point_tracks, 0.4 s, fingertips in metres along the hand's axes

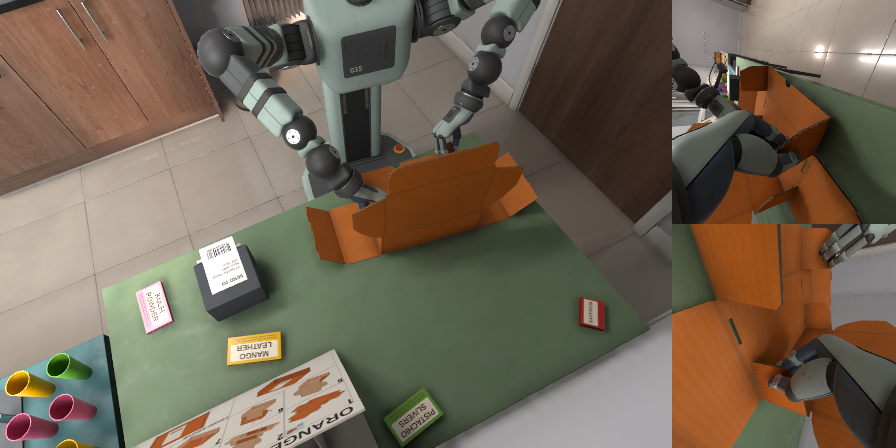R 92 3 901, 15 88 45, 97 -22 12, 0, tips 12 34 104, 17 43 106, 4 42 105, -10 41 102. L 274 -166 963, 28 80 53, 94 -34 2, 0, tips 13 -33 104, 17 -44 105, 4 -43 104, -11 -41 103. Base. Camera 821, -9 -51 -86
0: (370.0, 174.5, 0.847)
1: (371.6, 225.5, 0.900)
2: (380.1, 223.5, 0.902)
3 thumb: (0.012, 0.034, 0.104)
4 index: (0.017, 0.043, 0.106)
5 middle: (0.004, 0.042, 0.105)
6 ring: (-0.010, 0.041, 0.102)
10: (442.3, 106.2, 0.899)
11: (453.1, 152.6, 0.963)
12: (445.3, 155.4, 0.963)
13 thumb: (0.013, -0.033, 0.104)
14 index: (0.017, -0.044, 0.105)
15 middle: (0.004, -0.043, 0.104)
16 ring: (-0.011, -0.041, 0.103)
base: (0.000, 0.000, 0.000)

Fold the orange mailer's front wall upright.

0: (369.5, 177.7, 0.852)
1: (370.5, 227.9, 0.907)
2: (379.0, 225.9, 0.909)
3 thumb: (0.020, 0.072, 0.078)
4 index: (0.015, 0.017, 0.090)
5 middle: (0.004, 0.031, 0.099)
6 ring: (-0.010, 0.037, 0.100)
10: (451.0, 114.8, 0.866)
11: (455.8, 156.6, 0.952)
12: (447.8, 159.3, 0.952)
13 thumb: (0.016, -0.060, 0.091)
14 index: (0.016, -0.028, 0.098)
15 middle: (0.004, -0.037, 0.101)
16 ring: (-0.010, -0.036, 0.100)
